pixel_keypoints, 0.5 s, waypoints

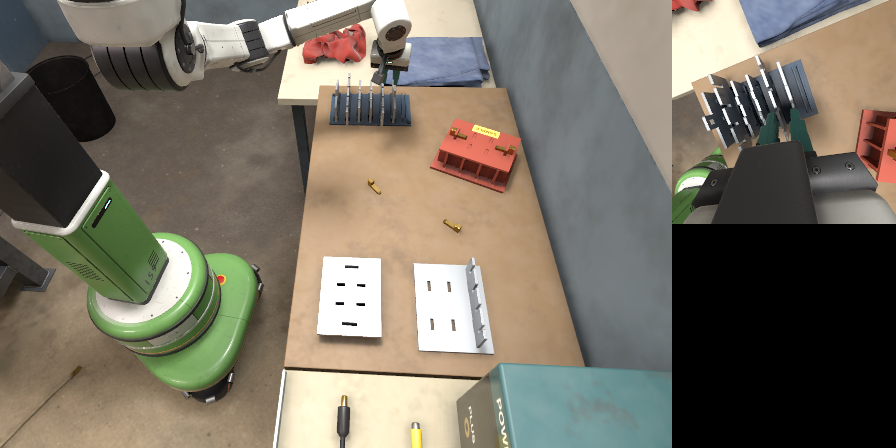R 148 -399 1086, 12 20 97, 97 17 -16, 20. Base. Camera 823, -3 -56 -83

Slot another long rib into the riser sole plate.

R549270583540304574553304578 B500500500
